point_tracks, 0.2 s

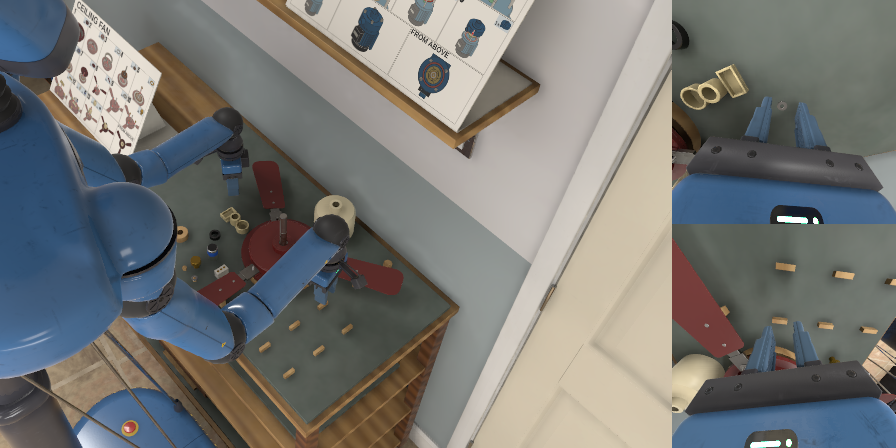R -25 157 1665, -7 63 78, -51 65 -57, 28. L -273 -102 1910, -6 63 78, -19 -77 61, 34. Base. Camera 2284, 6 -63 -78
0: (327.2, 260.8, 1.572)
1: (329.5, 284.2, 1.679)
2: (318.8, 298.8, 1.651)
10: (228.9, 152.2, 1.817)
11: (230.5, 176.6, 1.927)
12: (232.6, 191.9, 1.894)
base: (0.000, 0.000, 0.000)

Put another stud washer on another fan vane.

0: (327.5, 271.6, 1.558)
1: (330.3, 294.8, 1.664)
2: (318.5, 309.1, 1.638)
10: (228.9, 152.5, 1.817)
11: (230.4, 176.9, 1.926)
12: (232.5, 192.2, 1.893)
